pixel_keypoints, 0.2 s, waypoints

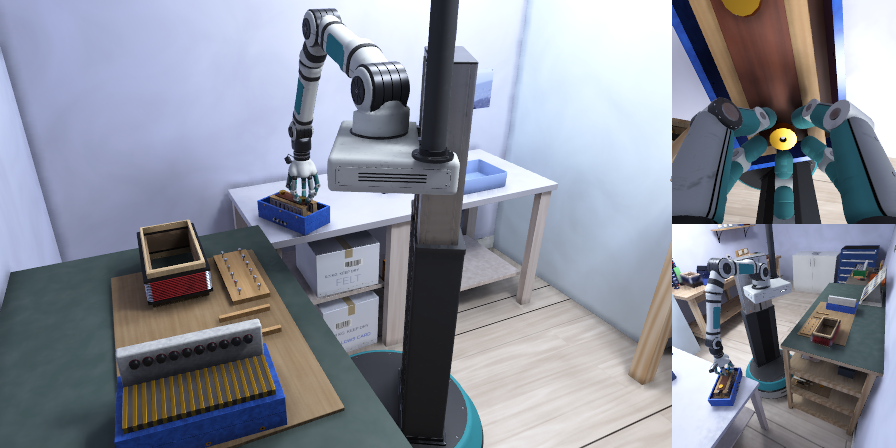R -120 -100 1868, 1 90 44, 95 12 -27, 34, tips 0 -25 146, 24 -8 146, 14 20 146, -15 20 146, -24 -7 147. Base. Camera 1510, -1 -90 -44

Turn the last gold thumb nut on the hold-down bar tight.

R466413500458459494476458506t500500500i500500500m500500500r500500500l500500500 B500500500
